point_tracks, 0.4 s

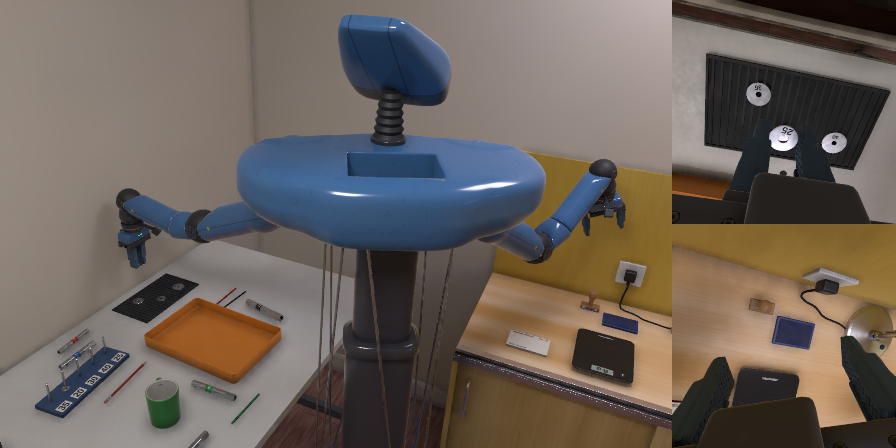R 859 10 1835, 29 75 60, 96 -24 -16, 94. L -653 125 1884, -3 90 44, 43 -39 81, 24. Base. Camera 1101, 3 -90 -44
0: (602.2, 197.2, 1.763)
1: (584.1, 230.3, 1.844)
2: (620.7, 221.9, 1.826)
10: (132.3, 228.6, 1.831)
11: (141.8, 258.0, 1.902)
12: (132.2, 264.0, 1.866)
base: (0.000, 0.000, 0.000)

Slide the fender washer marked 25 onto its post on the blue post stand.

0: (602.2, 197.1, 1.762)
1: (584.1, 230.2, 1.844)
2: (620.8, 221.8, 1.825)
10: (124.8, 243.0, 1.758)
11: (134.5, 273.3, 1.828)
12: (125.4, 279.2, 1.795)
